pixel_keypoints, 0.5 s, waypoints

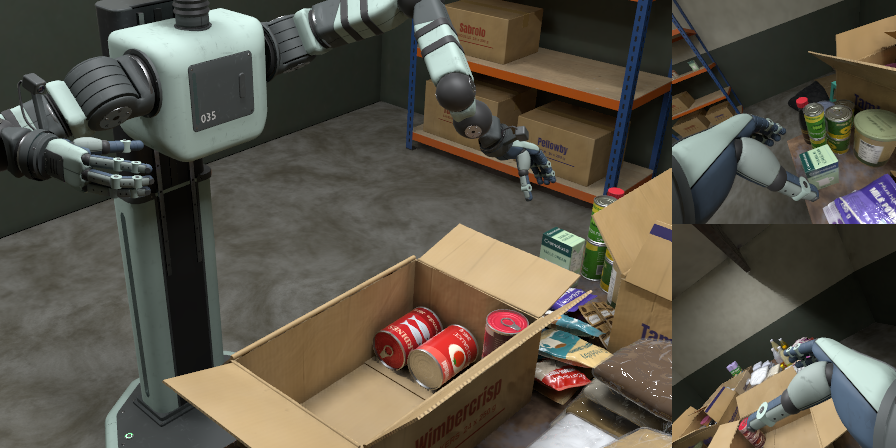R -248 -83 1017, 95 -5 32, 31 42 -85, 81, tips 13 -10 103, 18 89 104, 3 90 105, -11 90 102. L 387 -71 1530, 41 90 15, -63 39 -67, 76, tips 13 5 105, 18 -84 105, 3 -83 105, -10 -84 102. Camera 879, 0 -88 -48

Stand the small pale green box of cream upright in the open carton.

R204403500300381500308422500 L696395516707494525725464523t500499499i500500499m500500500r500500500
